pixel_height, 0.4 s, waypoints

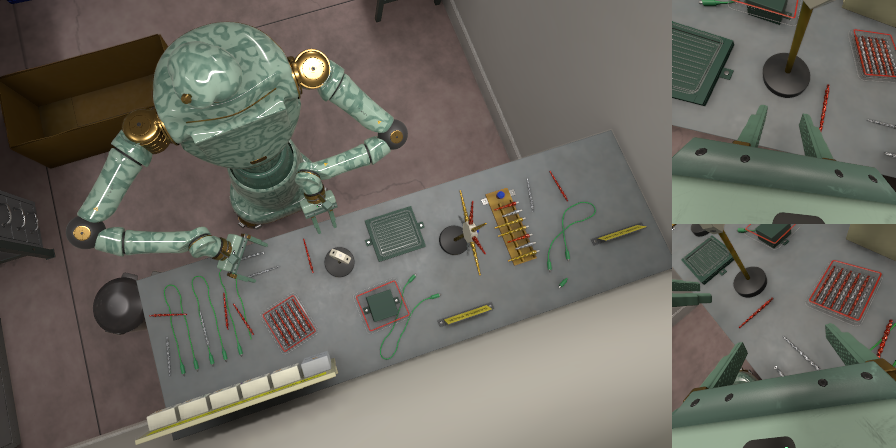R -245 1327 134, 68 70 -20, -28 0 -96, 110. L -24 1377 260, 25 72 -65, -93 0 -37, 46. Base. Camera 1463, 1 98 19, 100 -1 0

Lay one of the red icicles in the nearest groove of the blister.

R257261135500500500500 L325226085500500500500 B519441456
